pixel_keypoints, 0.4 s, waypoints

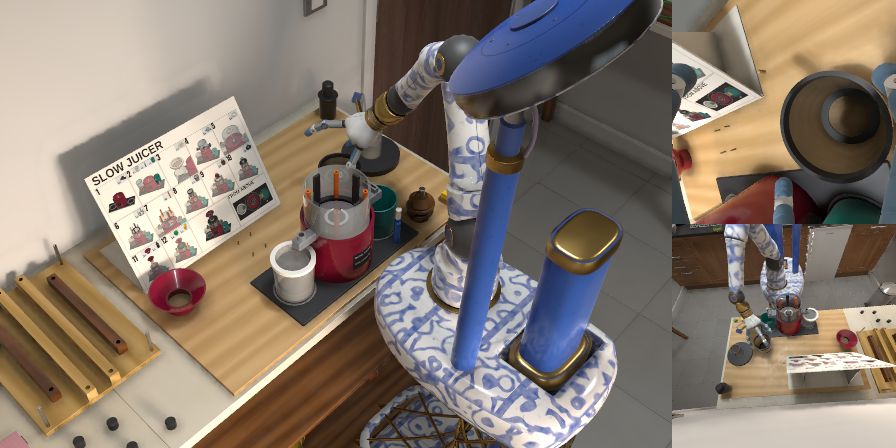R -7 -180 1964, -64 42 64, 74 57 36, 140, tips 0 -78 147, 68 39 147, -67 38 147. Base. Camera 1433, 0 -70 -72

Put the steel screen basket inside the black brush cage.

R520346489472371503525416484t500500500i499499500m500500500
